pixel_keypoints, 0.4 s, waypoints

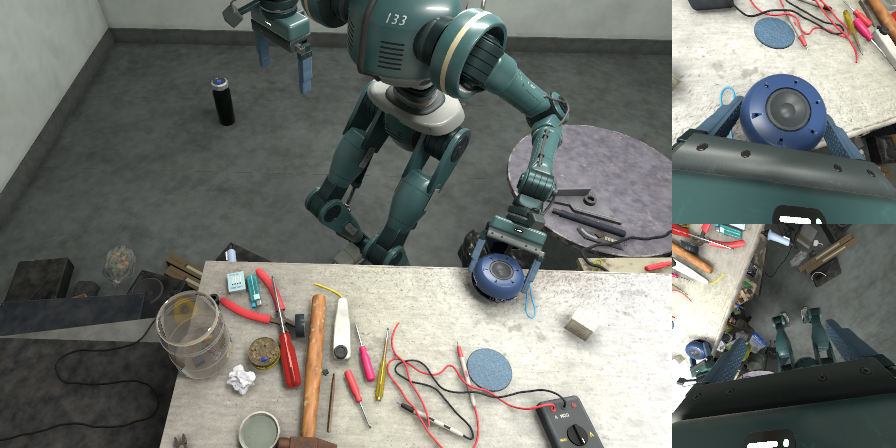R -99 -289 914, -1 64 77, -69 -56 46, 110. L 347 113 1025, -36 93 8, -90 -36 25, 104. Camera 1699, 1 -64 -77

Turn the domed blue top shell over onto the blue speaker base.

R442181500 L680504506634565505686596507
